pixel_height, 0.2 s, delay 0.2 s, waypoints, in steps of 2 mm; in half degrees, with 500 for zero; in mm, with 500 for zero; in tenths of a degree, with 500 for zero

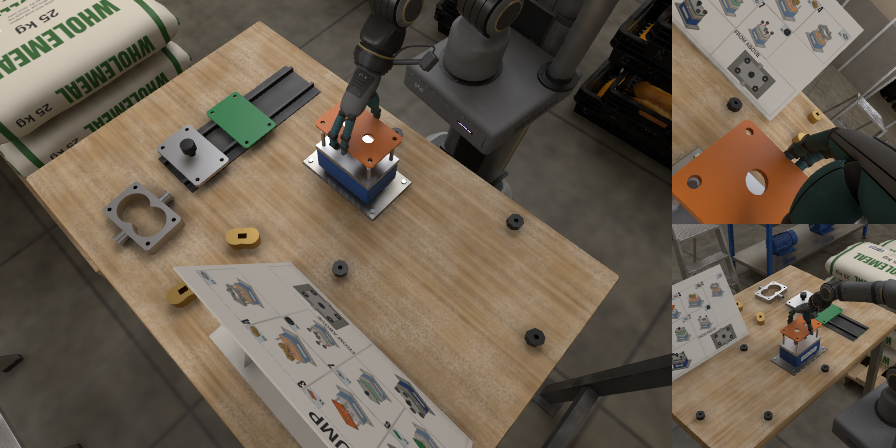R 26 612 484, 6 100 -3, -69 2 -73, 81, tips 11 -10 103, 20 87 104, 3 86 104. Base. Camera 1603, -2 90 44, 100 2 0

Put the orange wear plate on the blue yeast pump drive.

R358135489500500500490t500512503i500495502m500494501
